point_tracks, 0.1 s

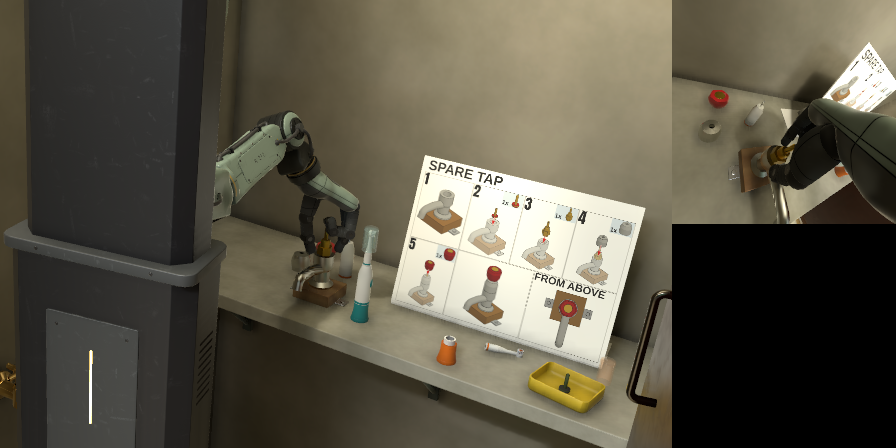R -21 40 1688, -11 93 34, 92 -3 40, 23, tips 20 27 149, 20 86 150, 8 52 88, -13 48 79. Camera 758, 11 -93 -36
0: (331.4, 185.4, 1.646)
1: (314.3, 244.1, 1.679)
2: (334.5, 243.1, 1.696)
3: (0.020, 0.027, 0.149)
4: (0.020, 0.086, 0.150)
5: (0.008, 0.052, 0.088)
6: (-0.013, 0.048, 0.079)

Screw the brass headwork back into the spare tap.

0: (331.3, 185.2, 1.645)
1: (315.7, 244.7, 1.675)
2: (333.3, 241.6, 1.700)
5: (0.008, 0.053, 0.089)
6: (-0.013, 0.048, 0.080)
